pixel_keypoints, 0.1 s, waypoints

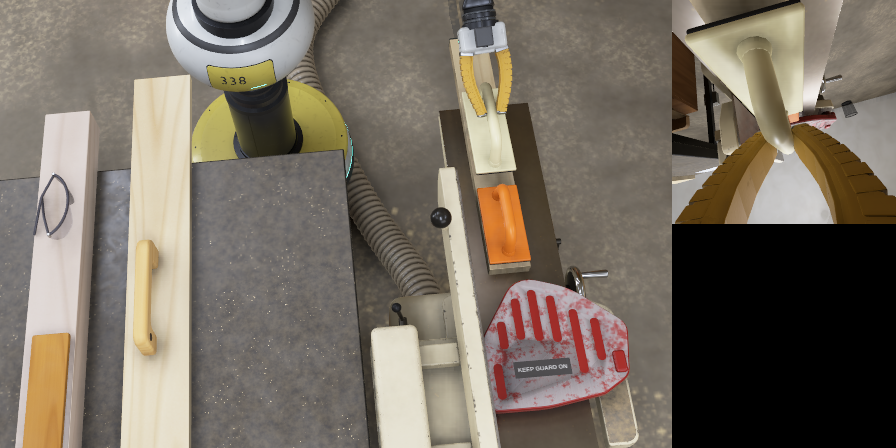R 298 -212 1662, 15 98 13, 99 -14 -9, 17. Camera 2349, -5 -44 -90

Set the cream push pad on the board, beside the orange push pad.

R644247508645342508660339508
